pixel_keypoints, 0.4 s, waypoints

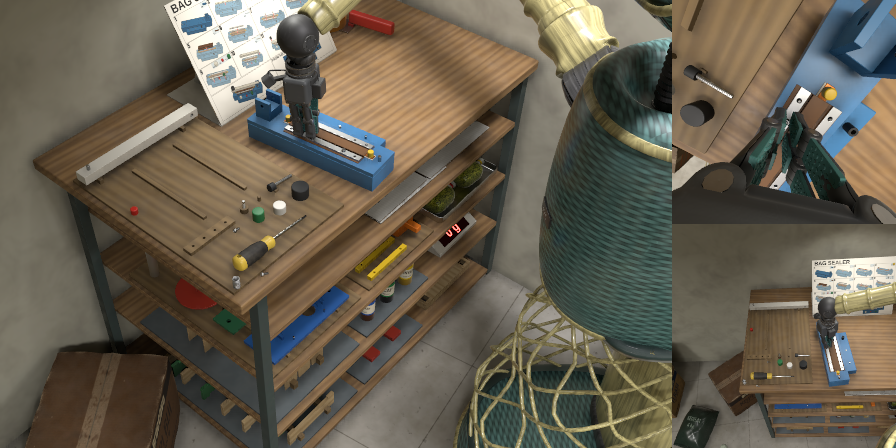R -67 -214 1921, 5 72 69, 34 -66 67, 7. Base. Camera 1276, 0 -71 -70

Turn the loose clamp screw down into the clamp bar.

R464287500462358502470355495 B500500500
